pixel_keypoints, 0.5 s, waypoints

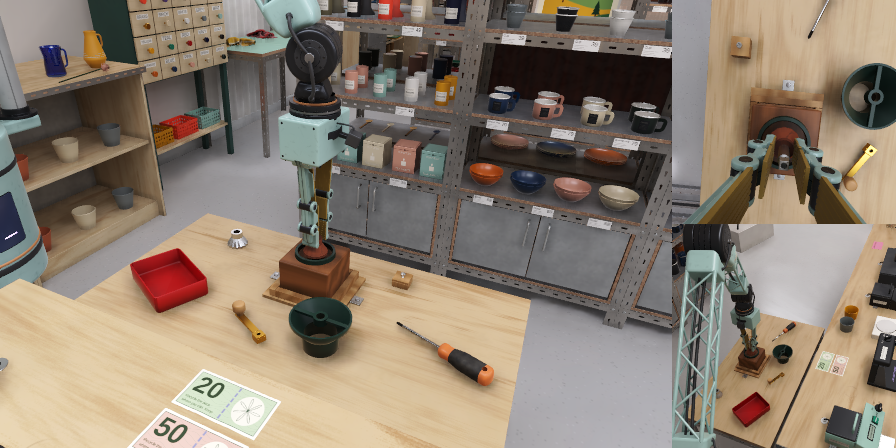R -41 15 945, -2 87 49, -46 42 -78, 25. Base. Camera 1417, 2 -87 -49

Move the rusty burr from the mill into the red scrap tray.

R477358451479446444474452464 B500499500
